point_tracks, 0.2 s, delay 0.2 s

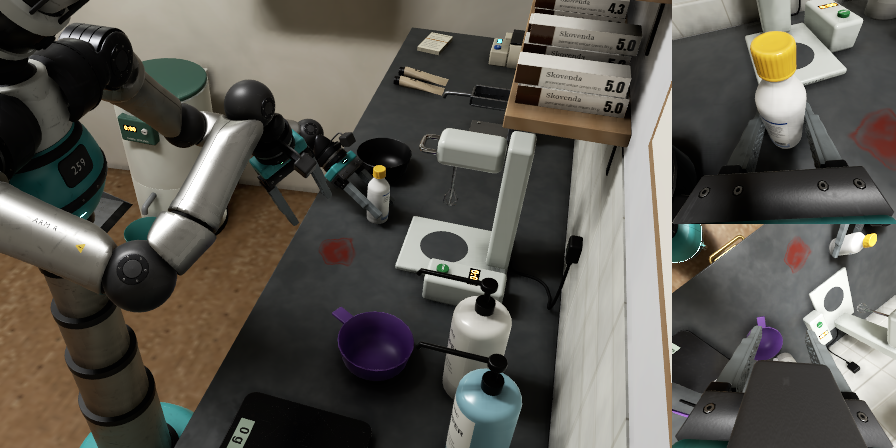R -45 -32 1066, 32 57 76, 76 -63 15, 59. L 102 -39 1441, 72 70 -3, -55 54 -64, 45. Camera 939, 0 -76 -64
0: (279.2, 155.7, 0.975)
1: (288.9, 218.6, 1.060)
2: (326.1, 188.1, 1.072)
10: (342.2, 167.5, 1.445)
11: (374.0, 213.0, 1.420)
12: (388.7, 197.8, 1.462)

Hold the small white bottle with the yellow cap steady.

10: (342.3, 163.0, 1.438)
11: (375.3, 207.6, 1.417)
12: (387.8, 194.7, 1.452)
